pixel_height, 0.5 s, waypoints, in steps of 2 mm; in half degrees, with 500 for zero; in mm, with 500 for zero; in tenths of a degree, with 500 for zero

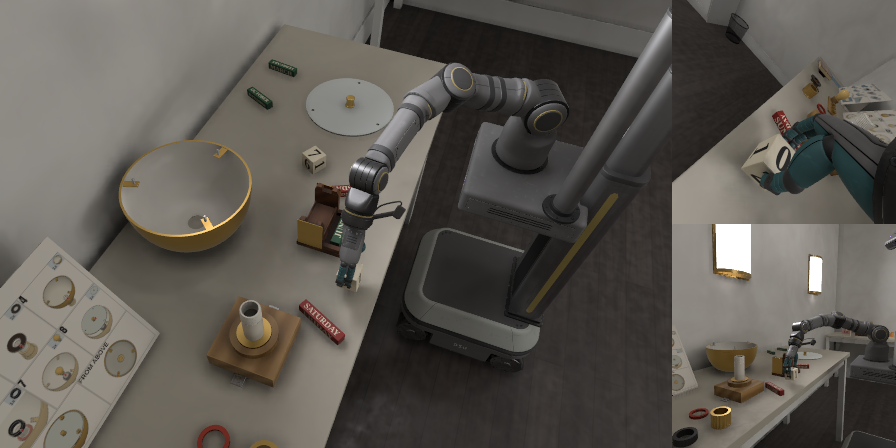R 75 914 577, 0 100 0, -35 0 -94, 41, tips 13 11 104, 18 65 105, 3 65 105. Base. Camera 1759, 4 79 61, 100 -5 0

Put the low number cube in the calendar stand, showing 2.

R343243454500547500485t501514498i499489498m500494499 B500500500
